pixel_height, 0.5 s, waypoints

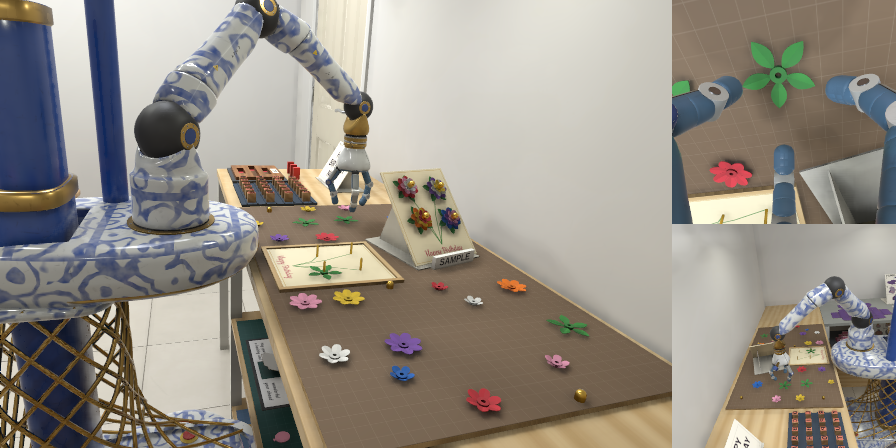R 61 337 1189, 0 100 0, 92 0 -39, 67, tips 0 -42 146, 36 21 146, -36 21 146. Base. Camera 402, 2 32 95, 100 -7 0

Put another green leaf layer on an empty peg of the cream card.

R346215026500499500501t500500500i500500500m500500500 B500500500
